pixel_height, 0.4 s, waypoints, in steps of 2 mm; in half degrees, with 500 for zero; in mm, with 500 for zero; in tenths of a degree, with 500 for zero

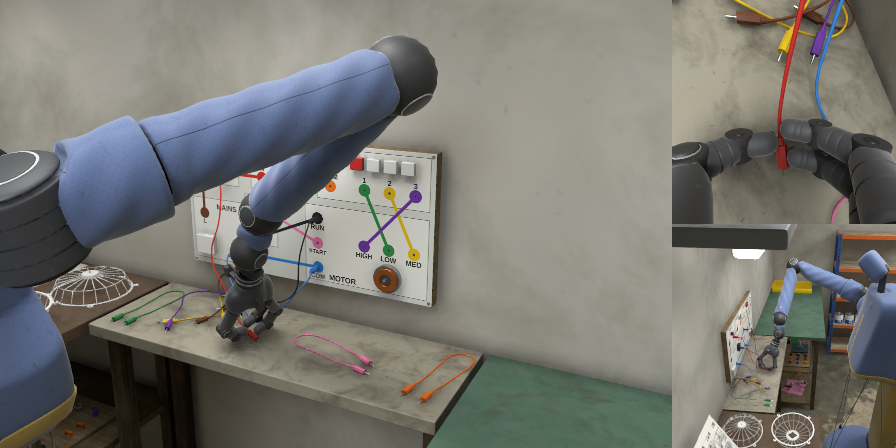R -204 688 1406, -10 89 45, 78 -21 58, 5, tips 0 -17 159, 15 6 161, -15 14 160. Base. Camera 1526, 0 29 96, 100 1 0

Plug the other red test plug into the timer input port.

R248328421500500500495t500507497i500498498m500495498 B500500500
